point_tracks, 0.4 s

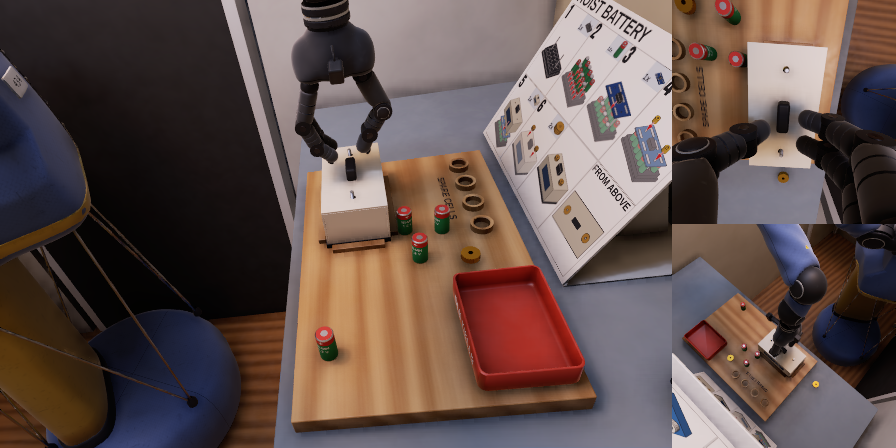R 15 -124 705, 15 75 64, -99 12 8, 28, tips 0 -26 177, 15 24 178, -15 25 178. Base. Camera 515, -15 -76 -64
0: (333.3, 65.4, 0.629)
1: (360.8, 139.7, 0.703)
2: (329.5, 144.0, 0.707)
3: (0.000, -0.026, 0.177)
4: (0.015, 0.024, 0.178)
5: (-0.015, 0.025, 0.178)
base: (0.000, 0.000, 0.000)

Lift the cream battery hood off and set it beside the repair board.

0: (335.0, 74.2, 0.635)
1: (361.9, 147.0, 0.709)
2: (331.3, 151.2, 0.713)
